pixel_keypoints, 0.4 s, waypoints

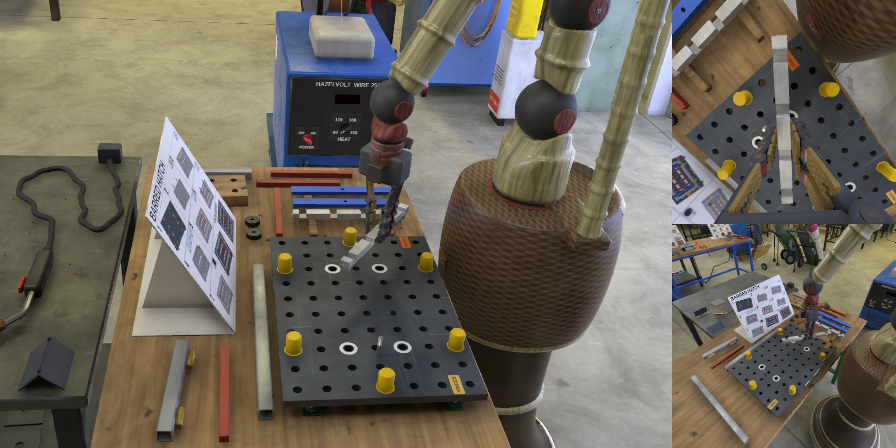R 85 8 1520, -7 84 54, 86 32 -39, 19. Base. Camera 933, 7 -85 -52

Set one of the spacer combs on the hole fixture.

R558469450547547447557548456 B500500500
